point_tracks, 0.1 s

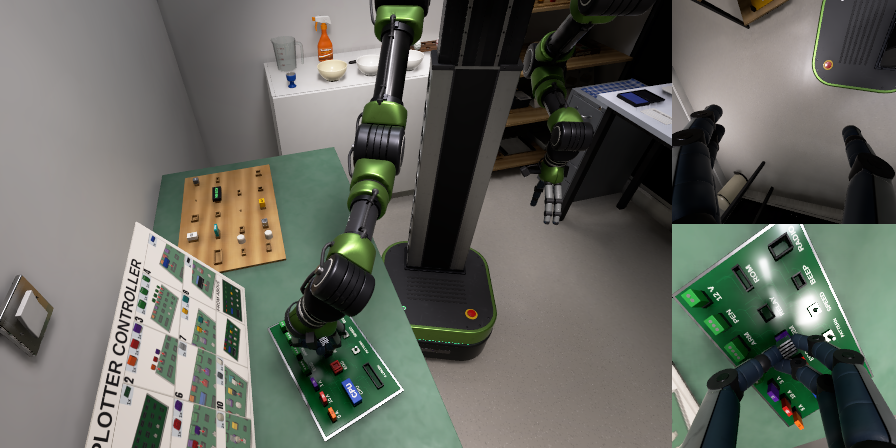R -27 240 755, 14 62 77, 99 -14 -7, 0, tips 0 -9 144, 12 15 147, -12 -6 141. L 601 -41 1111, -1 93 38, 15 -37 92, 126, tips 0 75 145, 12 -74 147, -12 -74 147. Base. Camera 1594, -4 -72 -69
0: (309.7, 318.7, 0.663)
1: (316.6, 344.8, 0.756)
2: (326.5, 343.6, 0.755)
3: (0.000, -0.009, 0.144)
4: (0.012, 0.015, 0.147)
5: (-0.012, -0.006, 0.141)
10: (550.6, 168.7, 1.065)
11: (533.0, 201.0, 1.177)
12: (550.7, 218.1, 1.044)
13: (0.000, 0.075, 0.145)
14: (0.012, -0.074, 0.147)
15: (-0.012, -0.074, 0.147)
base: (0.000, 0.000, 0.000)

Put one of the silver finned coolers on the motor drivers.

0: (309.9, 319.7, 0.663)
1: (316.6, 345.5, 0.757)
2: (326.5, 344.3, 0.755)
3: (0.000, 0.008, 0.136)
4: (0.012, -0.013, 0.132)
5: (-0.012, -0.010, 0.138)
10: (550.5, 168.7, 1.065)
11: (533.0, 200.9, 1.177)
12: (550.6, 218.1, 1.044)
